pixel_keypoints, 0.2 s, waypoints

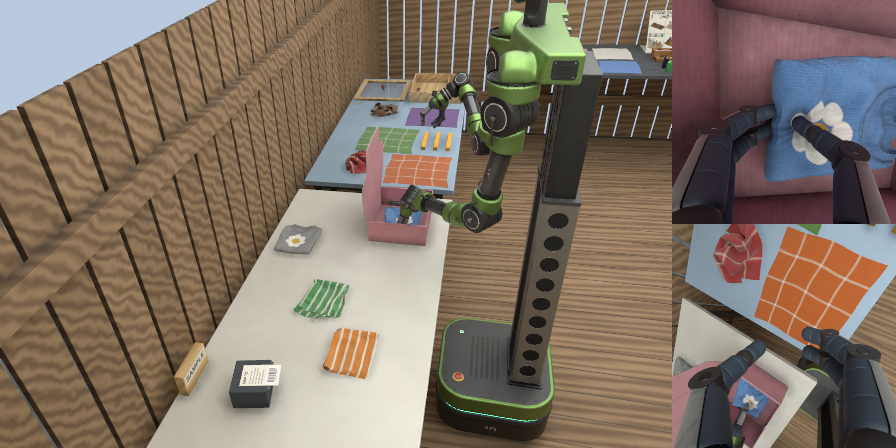R 428 -465 2413, -28 68 68, 93 1 37, 40, tips 0 -29 146, 12 28 146, -12 28 147. L 269 7 2203, -19 69 70, 25 -65 71, 18, tips 0 18 144, 12 -17 146, -12 -18 146. Base. Camera 1299, -7 -82 -56

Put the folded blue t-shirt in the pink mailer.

R602316500587348501596349499t500500500i500500500m500500500 L571469502563495503562507496t500510501i500491501m500491501 B500500500
